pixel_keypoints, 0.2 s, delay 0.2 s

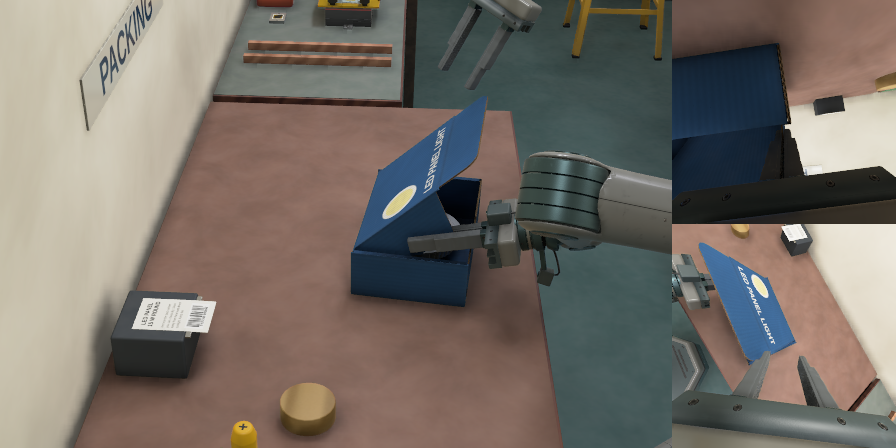R 213 -261 1798, -45 80 40, -69 -59 42, 51. L 130 29 1677, -95 11 29, -19 53 -82, 2. Base. Camera 1041, 0 -84 -54

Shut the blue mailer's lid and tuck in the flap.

R631195461628307470586280464 L652512500578530502580521500 B500500500
